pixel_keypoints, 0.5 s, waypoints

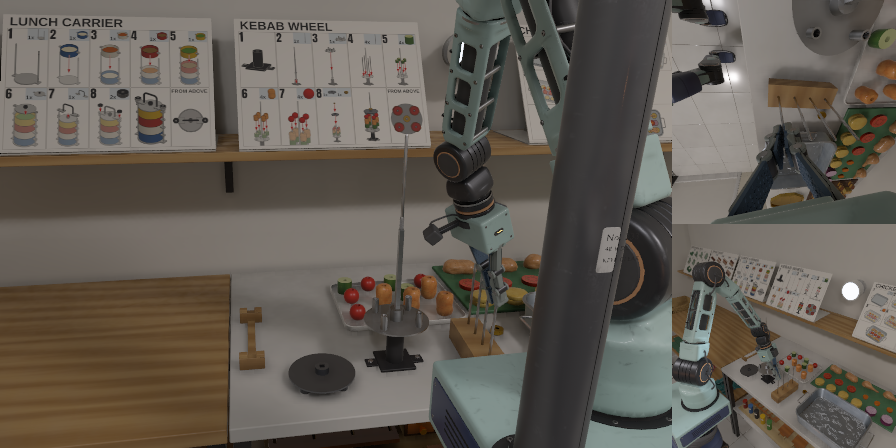R 286 124 979, 32 83 46, -44 -30 85, 4. Base. Camera 603, 1 -95 -32

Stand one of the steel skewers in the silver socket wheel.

R587445451612541440608535438 B500500500
